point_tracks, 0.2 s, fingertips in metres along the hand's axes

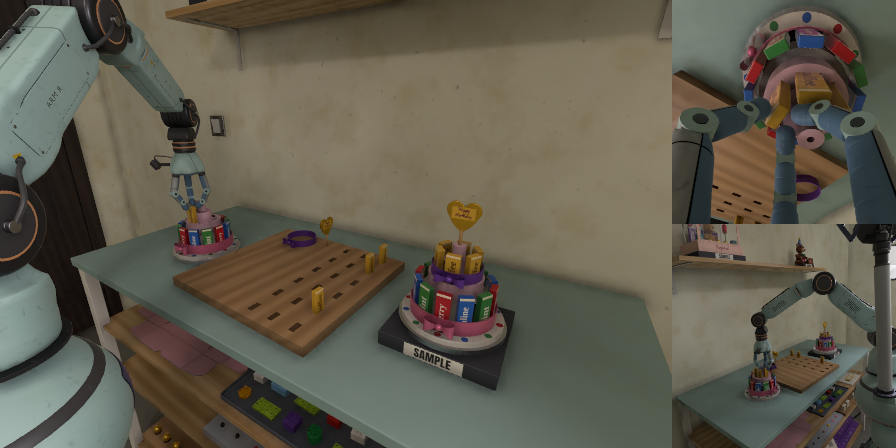R -417 -58 973, 0 95 32, 52 -27 81, 18, tips 0 -21 146, 12 9 144, -12 9 144. Base. Camera 1286, 0 -94 -34
0: (185.6, 161.6, 0.935)
1: (185.8, 204.6, 0.957)
2: (197.1, 201.7, 0.988)
3 thumb: (0.000, -0.021, 0.146)
4 index: (0.012, 0.009, 0.144)
5 middle: (-0.012, 0.009, 0.144)
base: (0.000, 0.000, 0.000)

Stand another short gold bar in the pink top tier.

0: (185.6, 161.6, 0.935)
1: (184.8, 204.9, 0.954)
2: (198.1, 201.4, 0.991)
4 index: (0.017, 0.010, 0.146)
5 middle: (-0.017, 0.010, 0.146)
